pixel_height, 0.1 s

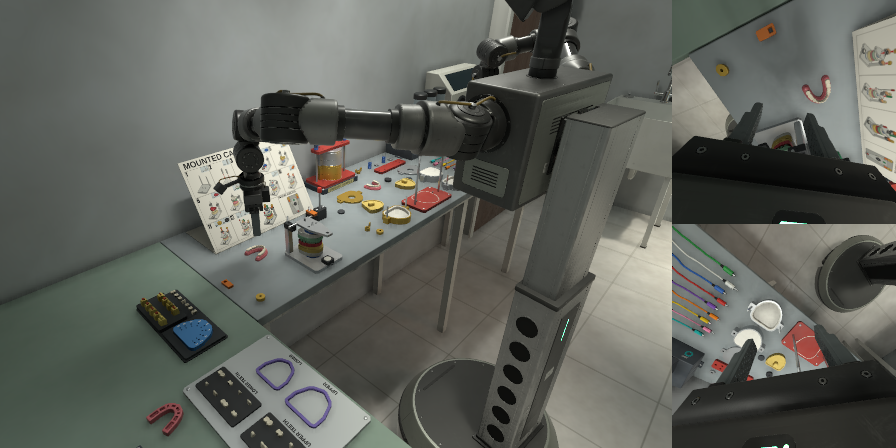R 529 505 1581, 0 100 0, 12 0 -99, 81. L -224 603 1043, 1 100 0, -19 0 98, 58. Base. Camera 755, 0 50 87, 100 0 0

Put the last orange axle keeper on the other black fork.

R474131251 L238244115499463501500 B500500500
